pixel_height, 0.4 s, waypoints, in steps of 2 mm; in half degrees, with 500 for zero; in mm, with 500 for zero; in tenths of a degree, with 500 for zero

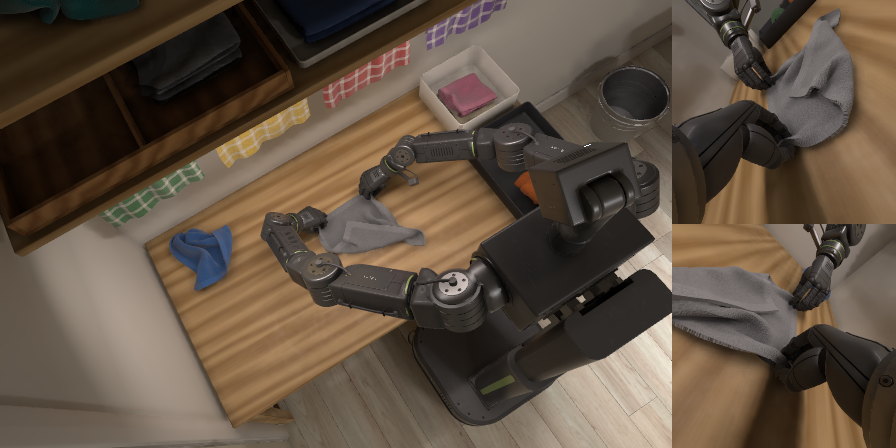R -30 1475 673, -7 100 -2, -93 -7 -36, 1, tips 15 39 99, 18 53 105, 4 52 104, -10 51 102, -24 52 92. L -198 1475 567, 6 100 4, -78 7 -63, 6, tips 14 -34 102, 17 -52 104, 3 -54 104, -10 -53 103, -23 -55 92. Base. Camera 2288, -9 93 36, 100 10 0

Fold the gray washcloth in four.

R371194406500500500499t501517492i499483494m500493498r500497500l500498500 L319227406500500500494t500494498i500506498m500504500r500504500l500504500 B500500500
